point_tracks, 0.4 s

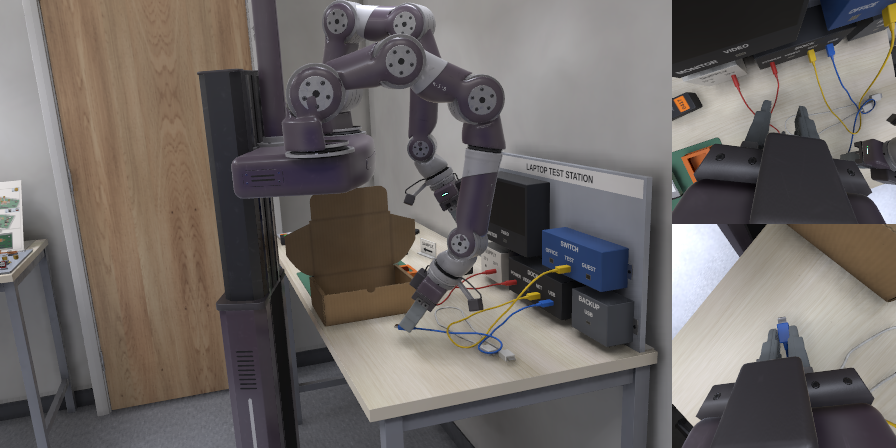R 156 208 1265, -46 78 43, 43 -23 87, 16. L 314 12 1409, 51 86 10, -24 25 -94, 36. Base. Camera 540, -7 -97 -22
0: (438.6, 279.4, 1.213)
1: (405.8, 324.3, 1.250)
2: (411.2, 318.0, 1.281)
10: (443.1, 184.3, 1.398)
11: (467.7, 231.2, 1.383)
12: (468.4, 225.1, 1.436)
base: (0.000, 0.000, 0.000)

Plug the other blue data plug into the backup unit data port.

0: (447.3, 247.9, 1.175)
1: (416.5, 290.9, 1.233)
2: (421.7, 288.0, 1.248)
10: (440.9, 189.6, 1.401)
11: (457.8, 238.7, 1.371)
12: (468.3, 233.2, 1.411)
